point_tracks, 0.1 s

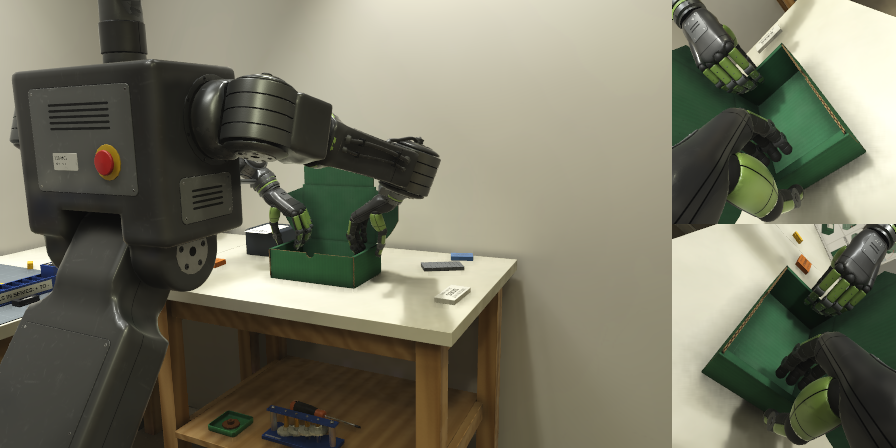R 75 62 1364, 5 97 24, -88 -6 46, 36, tips 15 21 124, 21 72 126, 4 72 125, -12 72 121, -28 74 109. L -119 46 1465, 6 97 24, -88 -6 47, 35, tips 15 -21 124, 21 -72 125, 4 -72 125, -13 -72 121, -27 -75 109. Base. Camera 1184, -3 -98 -18
0: (364.8, 199.2, 1.335)
1: (377.9, 250.3, 1.351)
2: (356.1, 248.2, 1.377)
3: (0.015, 0.021, 0.124)
4: (0.021, 0.072, 0.126)
5: (0.004, 0.072, 0.125)
6: (-0.012, 0.072, 0.121)
7: (-0.028, 0.074, 0.109)
10: (284.2, 194.6, 1.436)
11: (278.7, 240.5, 1.478)
12: (297.3, 242.2, 1.451)
13: (0.015, -0.021, 0.124)
14: (0.021, -0.072, 0.125)
15: (0.004, -0.072, 0.125)
16: (-0.013, -0.072, 0.121)
17: (-0.027, -0.075, 0.109)
base: (0.000, 0.000, 0.000)

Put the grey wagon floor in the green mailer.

0: (366.6, 187.3, 1.321)
1: (379.9, 239.1, 1.337)
2: (357.9, 237.0, 1.364)
4: (0.021, 0.073, 0.125)
5: (0.004, 0.071, 0.125)
6: (-0.012, 0.073, 0.121)
10: (279.6, 183.3, 1.430)
11: (274.3, 229.8, 1.471)
12: (293.1, 231.1, 1.445)
13: (0.015, -0.022, 0.124)
